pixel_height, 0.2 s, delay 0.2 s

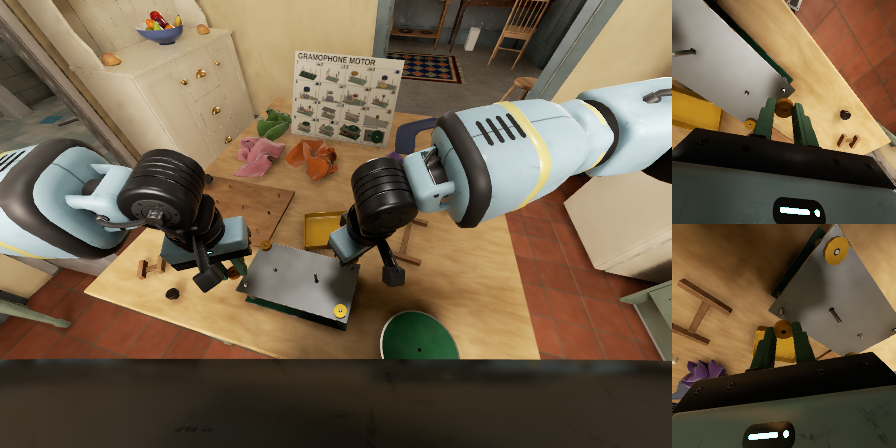R 35 400 233, -11 98 17, -82 1 -58, 23. L -194 387 191, 0 100 1, -97 0 -26, 24. Base. Head 0 52. Camera 536, 0 79 62, 100 0 0

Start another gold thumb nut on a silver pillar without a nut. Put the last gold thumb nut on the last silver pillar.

R352256125500501500494 L234272138500501500494 B500500500
